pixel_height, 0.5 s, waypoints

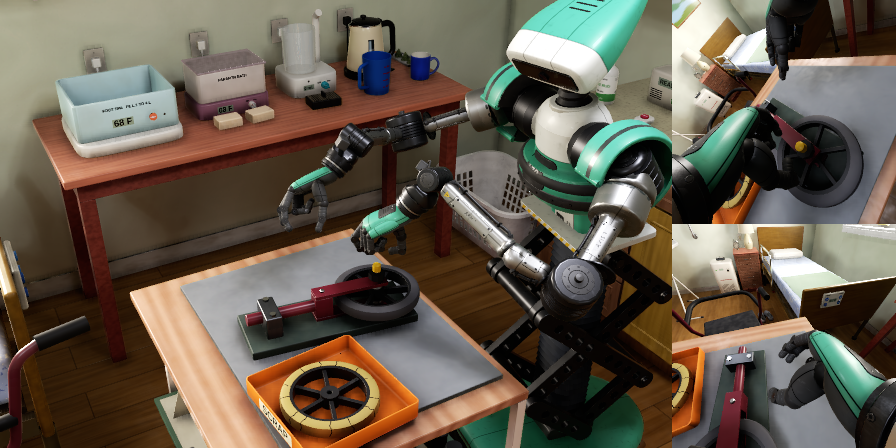R -86 856 1461, -6 82 -57, -99 0 12, 50, tips 15 14 125, 24 79 125, 6 79 126, -10 40 66, -22 39 59. L 75 887 1386, -2 100 3, 100 2 -7, 23, tips 16 -20 107, 17 -73 108, 6 -43 74, -10 -39 65, -22 -39 60. Base. Camera 1053, -1 50 86, 100 2 0

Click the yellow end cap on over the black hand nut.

R303225197500500500499t500500500i500501500m500501500r500500499l500500499 L387256186520465507509t499506502i498494501m500500500r500499501l500500500 B500500500
